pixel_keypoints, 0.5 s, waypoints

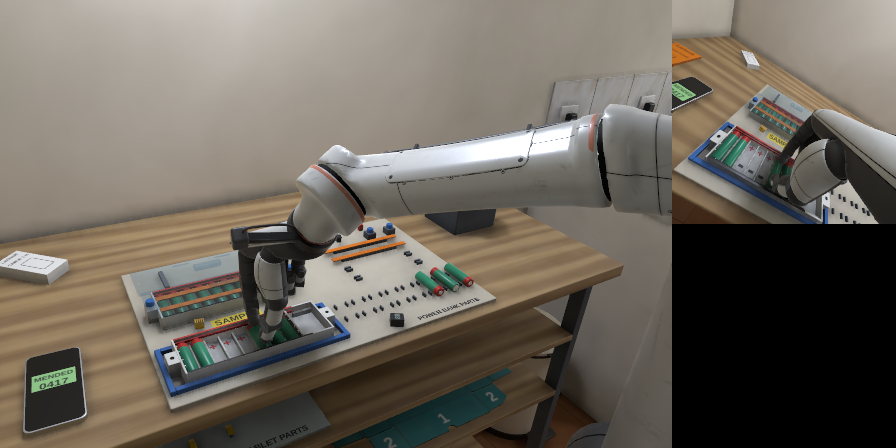R -114 146 795, -13 91 38, -49 -40 77, 9, tips 21 43 176, 23 86 177, 8 61 105, -14 57 93, -30 55 85. Base. Camera 1360, 4 -89 -45

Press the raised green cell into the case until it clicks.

R434533500430646504425635495t501518496i502486496m501500491r500501492l501502493 B500500500
